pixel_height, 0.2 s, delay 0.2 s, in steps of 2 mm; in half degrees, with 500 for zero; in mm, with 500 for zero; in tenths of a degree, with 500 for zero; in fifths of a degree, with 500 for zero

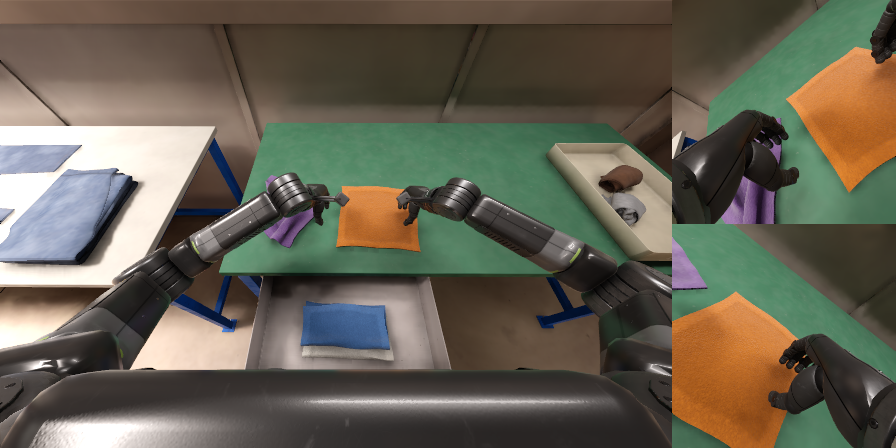R 209 545 416, -11 99 2, -4 -3 100, 46, tips 15 17 125, 21 77 125, 4 77 126, -13 77 122, -28 80 110. L -40 530 407, 11 99 0, -16 2 -99, 46, tips 14 -16 124, 21 -77 125, 4 -77 125, -13 -78 122, -27 -80 109. Base. Head 0 54. Camera 1415, 0 82 57, 100 0 0

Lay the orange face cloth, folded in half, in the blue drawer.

R411208432501498501501t500499500i500500500m500500500r500499500l500500500 L343204437501503499499t500500500i500500499m500500500r500500500l500501500 B500500500
